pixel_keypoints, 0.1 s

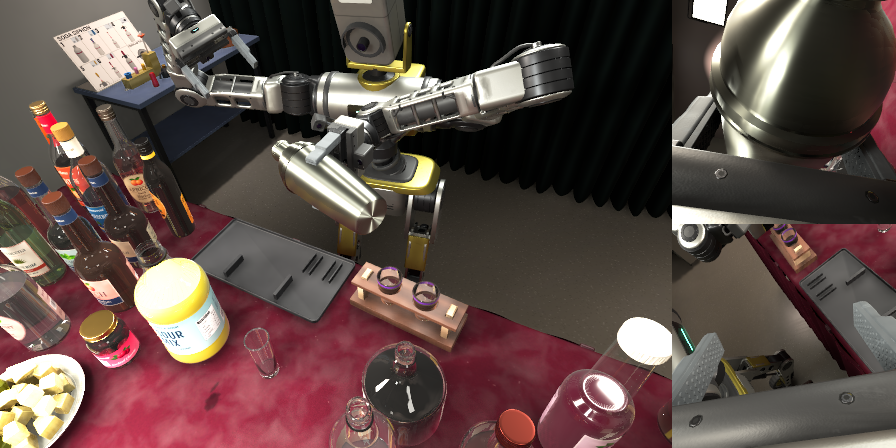R -222 -307 844, 64 77 -6, -75 61 -25, 110. L -30 -69 666, -51 63 -59, 6 71 70, 85. Base. Camera 694, -9 -73 -68

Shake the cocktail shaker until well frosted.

R359214497420255497369303497 L517380499484467496479399506 B500499500
